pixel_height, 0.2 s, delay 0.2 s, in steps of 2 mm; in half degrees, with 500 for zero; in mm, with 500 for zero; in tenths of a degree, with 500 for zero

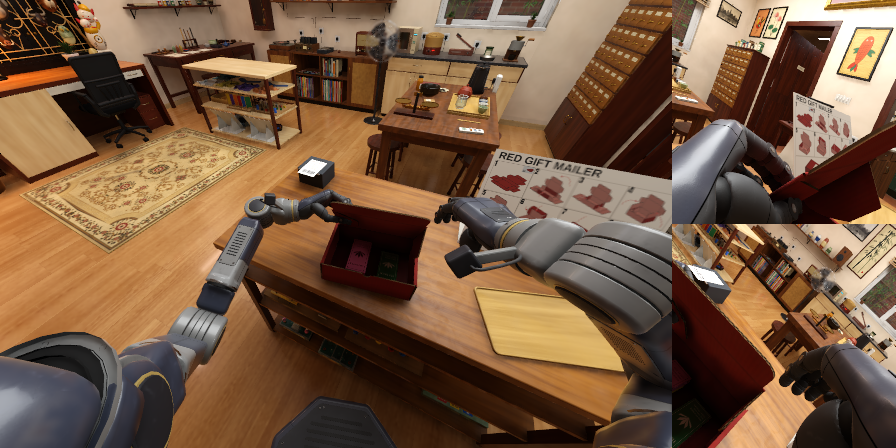R 210 318 275, 1 94 33, -6 -33 94, 70, tips 15 4 124, 21 89 126, 4 89 125, -12 90 122, -28 92 108. L 35 407 424, 84 31 -44, -53 40 -74, 4, tips 16 -37 123, 20 -55 124, 6 -57 124, -12 -57 121, -28 -55 109. Base. Camera 1393, 0 71 70, 100 0 0

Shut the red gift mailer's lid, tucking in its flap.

R402223539501519503501t500500501i500500500m500500500r500500500l501500500 L347228481522501496496t504464481i500520490m499514494r500506497l501502499 B500500500
